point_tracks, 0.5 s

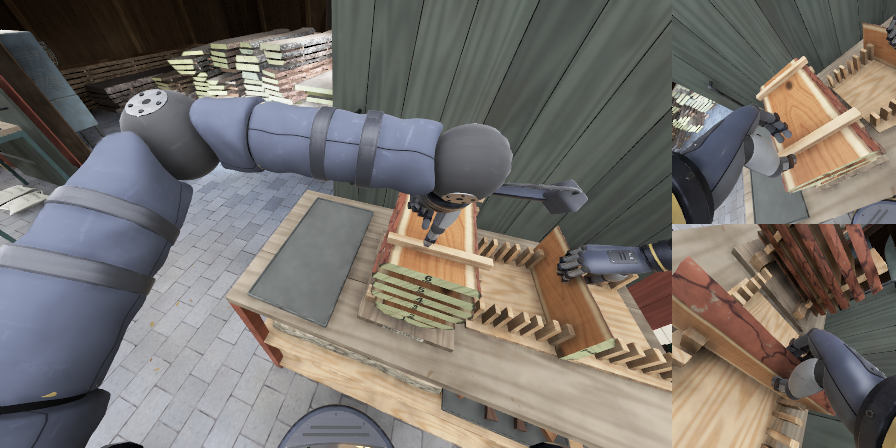R 631 147 592, 11 56 82, -95 -20 26, 22, tips 15 28 125, 21 65 125, 4 65 125, -12 64 122, -28 64 109. L 176 15 419, 1 70 71, -36 66 -66, 26, tips 14 -26 125, 24 -66 125, 6 -67 125, -10 -43 56, -22 -41 51. Base. Head 0 45. Camera 1498, 0 -71 -71
0: (615.5, 259.1, 0.494)
1: (583.5, 280.8, 0.587)
2: (564.3, 276.6, 0.598)
3: (0.015, 0.028, 0.125)
4: (0.021, 0.065, 0.125)
5: (0.004, 0.065, 0.125)
6: (-0.012, 0.064, 0.122)
7: (-0.028, 0.064, 0.109)
10: (452.8, 176.2, 0.334)
11: (428.2, 239.6, 0.404)
12: (430.2, 222.7, 0.434)
13: (0.014, -0.026, 0.125)
14: (0.024, -0.066, 0.125)
15: (0.006, -0.067, 0.125)
16: (-0.010, -0.043, 0.056)
17: (-0.022, -0.041, 0.051)
base: (0.000, 0.000, 0.000)
head: (0.001, 0.787)

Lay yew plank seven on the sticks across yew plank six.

0: (615.9, 259.3, 0.494)
1: (579.5, 280.0, 0.589)
2: (568.9, 277.7, 0.595)
3: (0.022, 0.078, 0.094)
4: (0.019, 0.036, 0.113)
5: (0.005, 0.049, 0.119)
6: (-0.012, 0.056, 0.119)
7: (-0.027, 0.059, 0.108)
10: (422.8, 148.2, 0.240)
11: (394.3, 249.7, 0.295)
12: (405.0, 206.6, 0.355)
13: (0.015, -0.003, 0.125)
14: (0.024, -0.090, 0.125)
15: (0.006, -0.091, 0.125)
16: (-0.010, -0.041, 0.063)
17: (-0.022, -0.039, 0.058)
